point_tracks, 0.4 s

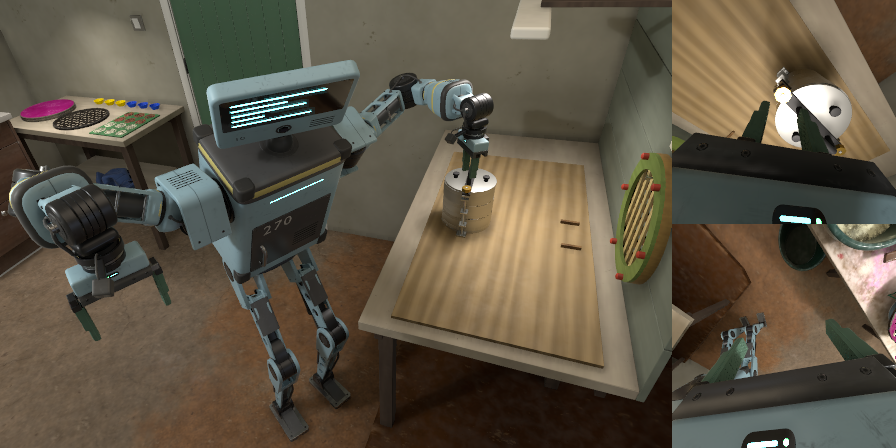R -352 155 762, 7 81 58, -79 40 -47, 110. L 420 -168 1397, 8 80 59, -21 -57 80, 40. Base. Camera 973, -7 -81 -58
0: (104.2, 260.0, 0.692)
1: (166.8, 295.1, 0.792)
2: (90.8, 332.8, 0.732)
10: (472.4, 134.5, 1.326)
11: (464.1, 165.2, 1.421)
12: (472.6, 174.1, 1.373)
base: (0.000, 0.000, 0.000)

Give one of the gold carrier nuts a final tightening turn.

0: (104.2, 260.2, 0.692)
1: (166.8, 295.2, 0.792)
2: (90.8, 332.9, 0.732)
10: (472.5, 135.2, 1.325)
11: (463.9, 165.9, 1.419)
12: (473.1, 174.8, 1.372)
